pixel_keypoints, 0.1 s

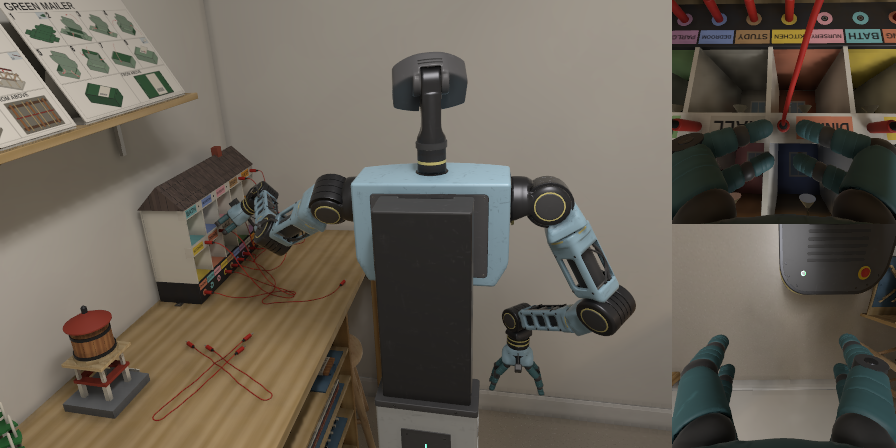R 513 457 1533, 9 93 36, -96 -2 28, 112, tips 19 -66 131, 19 66 131, -19 66 131, -19 -66 131. L -393 15 1839, -74 50 45, -29 37 -88, 19, tips 19 18 109, 19 -17 109, -19 -17 109, -19 16 109. Base. Camera 1681, -8 -93 -36

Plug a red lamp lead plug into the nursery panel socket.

R679684500r500500500 L410475498385505500388501495t500500500i500499500m500500500r500500500 B500500500
